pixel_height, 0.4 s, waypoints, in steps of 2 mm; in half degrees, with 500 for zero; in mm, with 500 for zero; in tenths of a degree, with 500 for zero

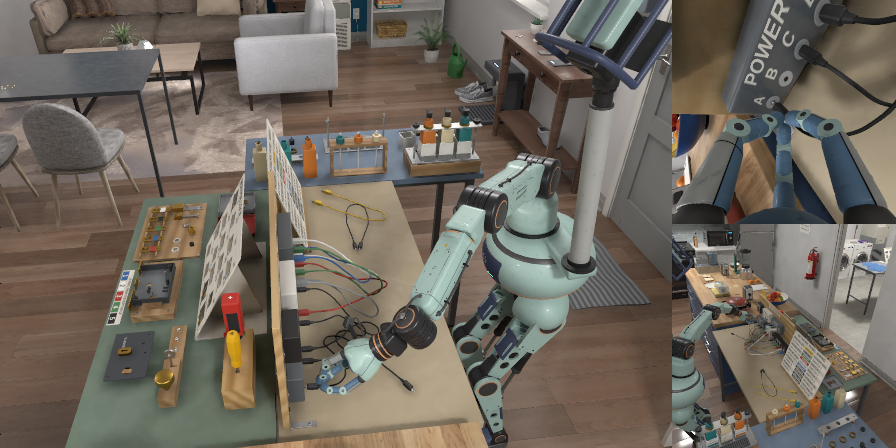R -46 1022 852, -79 61 -5, 61 79 5, 3, tips 0 -8 146, 9 5 147, -9 5 147. Base. Camera 1965, -1 57 82, 100 2 0

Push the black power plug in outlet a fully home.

R321381470500500500497t500506498i492495497m507496497 B500500500
